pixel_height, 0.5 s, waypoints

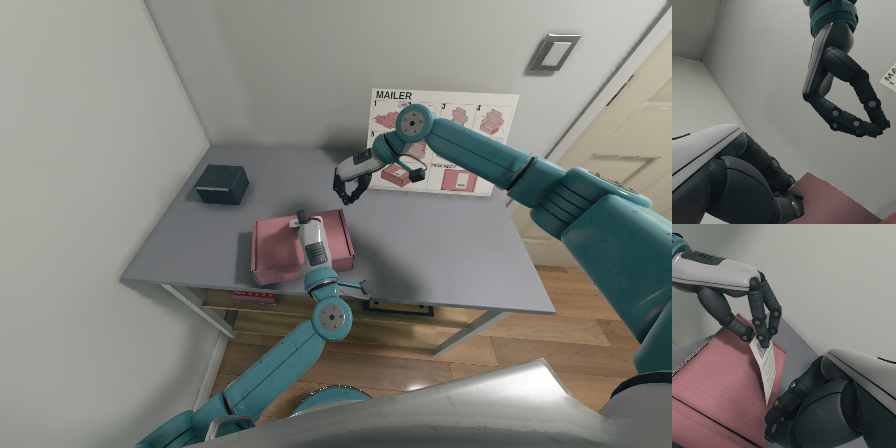R 30 426 416, -10 100 1, -100 -10 0, 0, tips 15 41 124, 21 51 126, 4 49 125. L -66 431 345, -30 47 83, 15 88 -44, 0, tips 16 -40 124, 22 -50 126, 5 -52 125. Base. Camera 581, 0 78 62, 100 0 0

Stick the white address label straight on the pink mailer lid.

R310210132500500500501t501504499i499498499m500500500 L309240109500501499500t502488496i498509497m500503498 B500500500
